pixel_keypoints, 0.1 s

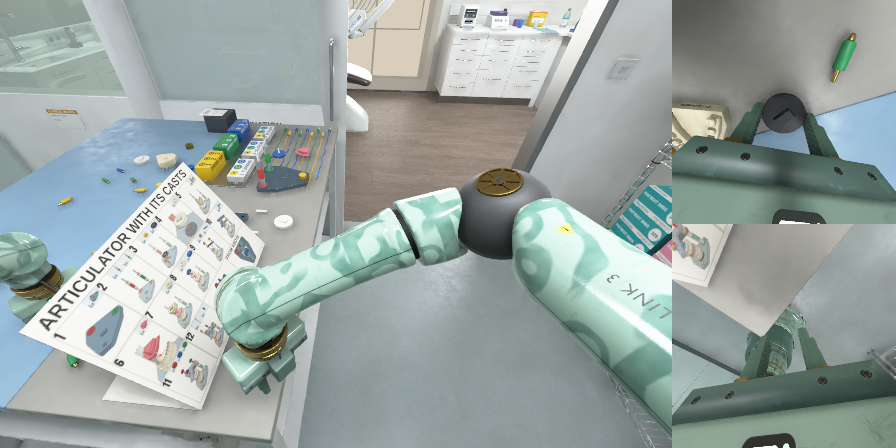R -99 249 478, 0 75 66, 69 -48 54, 40. L -573 214 644, -1 75 67, -63 52 -58, 57. Base. Head 0 42. Camera 605, 0 -74 -67

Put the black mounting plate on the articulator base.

R428670500 L205587483223652489259619483 B500500500
